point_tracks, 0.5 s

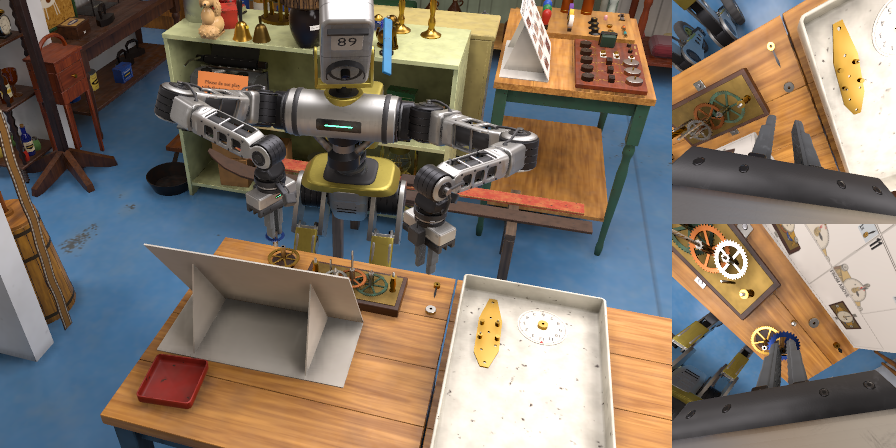R -143 14 1487, 1 81 59, -69 44 -58, 10. L 194 87 1385, 1 81 59, 59 47 -66, 24. Base. Camera 1049, 0 -80 -59
0: (269.9, 185.8, 1.416)
1: (278.2, 226.2, 1.496)
2: (268.7, 231.9, 1.478)
10: (428.8, 218.3, 1.314)
11: (431.3, 268.4, 1.371)
12: (417.7, 258.0, 1.399)
base: (0.000, 0.000, 0.000)

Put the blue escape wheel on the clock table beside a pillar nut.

0: (228.8, 206.5, 1.462)
1: (237.3, 245.4, 1.539)
2: (230.8, 249.3, 1.527)
10: (372.5, 199.5, 1.342)
11: (372.4, 250.4, 1.396)
12: (368.9, 238.3, 1.430)
